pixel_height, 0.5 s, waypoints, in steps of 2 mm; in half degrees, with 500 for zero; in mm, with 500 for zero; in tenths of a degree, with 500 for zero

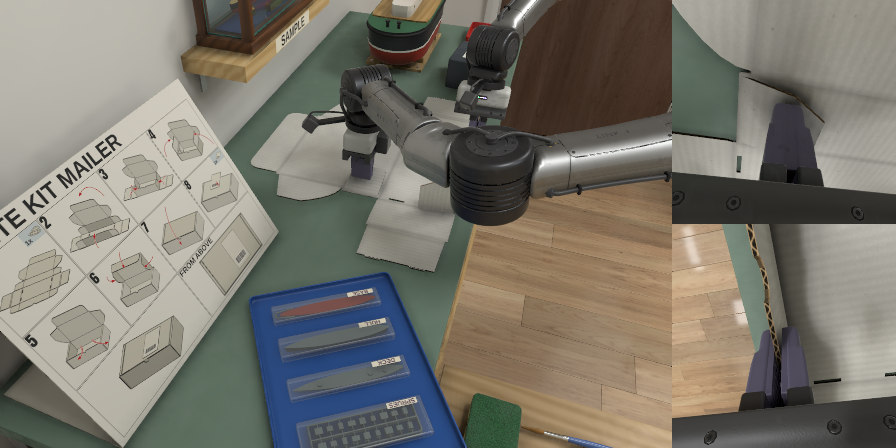R 276 595 930, -8 97 -24, -94 1 33, 3. L 51 622 857, -1 100 0, 32 0 95, 0. Base. Camera 1451, 0 66 75, 100 0 0

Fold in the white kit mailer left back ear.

R474137428499499499501 L330157435507500517501 B500500500
